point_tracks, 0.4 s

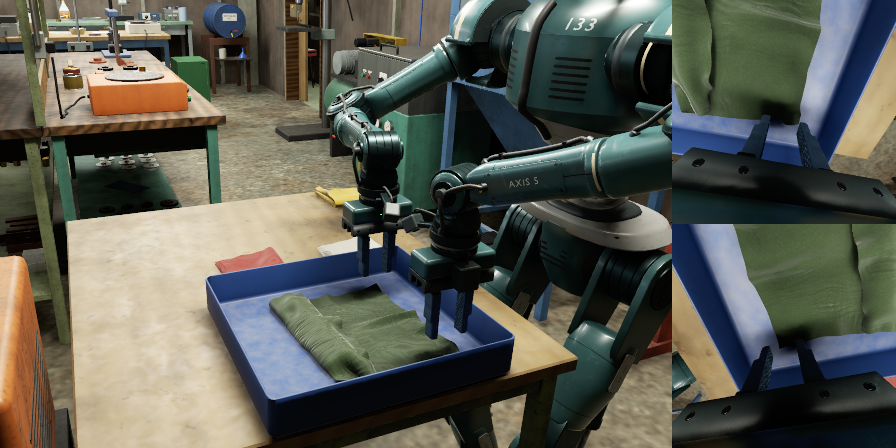R 69 74 1062, -1 93 38, -92 14 -38, 34. L 160 147 881, -2 93 37, 93 -12 36, 38. Base. Camera 518, 2 -93 -37
0: (377.0, 200.6, 1.016)
1: (388.0, 262.7, 1.072)
2: (360.5, 267.9, 1.052)
10: (452.7, 249.0, 0.837)
11: (462.6, 321.3, 0.891)
12: (427.8, 328.7, 0.870)
base: (0.000, 0.000, 0.000)

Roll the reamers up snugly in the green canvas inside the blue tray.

0: (359.8, 202.4, 1.005)
1: (369.3, 265.6, 1.058)
2: (346.5, 269.9, 1.042)
10: (435.3, 252.2, 0.824)
11: (442.9, 326.2, 0.877)
12: (414.6, 332.2, 0.860)
